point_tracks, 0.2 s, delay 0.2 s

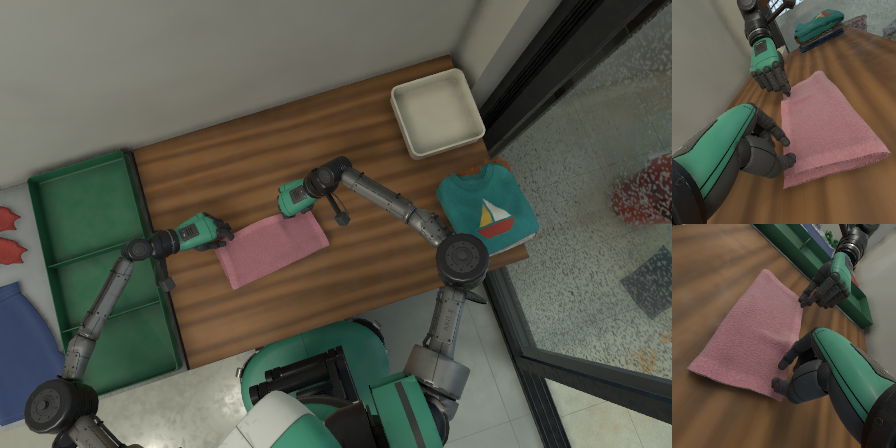R -98 -29 1160, -2 18 98, -94 34 -8, 5, tips 15 32 125, 16 61 125, 6 43 74, -10 41 66, -21 39 59. L -277 42 1144, 36 17 92, -79 58 20, 3, tips 15 -34 125, 16 -60 125, 6 -44 75, -10 -40 66, -21 -39 60. Base. Camera 1164, 0 -17 -99
0: (293.1, 200.6, 1.042)
1: (301.2, 210.0, 1.161)
2: (292.0, 213.2, 1.159)
3: (0.015, 0.032, 0.125)
4: (0.016, 0.061, 0.125)
5: (0.006, 0.043, 0.074)
6: (-0.010, 0.041, 0.066)
7: (-0.021, 0.039, 0.059)
10: (194.2, 232.2, 1.034)
11: (221.6, 242.2, 1.146)
12: (228.3, 236.9, 1.141)
13: (0.015, -0.034, 0.125)
14: (0.016, -0.060, 0.125)
15: (0.006, -0.044, 0.075)
16: (-0.010, -0.040, 0.066)
17: (-0.021, -0.039, 0.060)
base: (0.000, 0.000, 0.000)

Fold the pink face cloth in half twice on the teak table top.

0: (293.4, 201.1, 1.048)
1: (301.4, 210.3, 1.167)
2: (292.3, 213.6, 1.165)
3: (0.014, 0.032, 0.125)
4: (0.015, 0.062, 0.126)
10: (195.1, 233.2, 1.039)
11: (222.1, 243.1, 1.151)
12: (229.2, 237.6, 1.146)
13: (0.015, -0.033, 0.125)
14: (0.015, -0.060, 0.125)
15: (0.006, -0.044, 0.074)
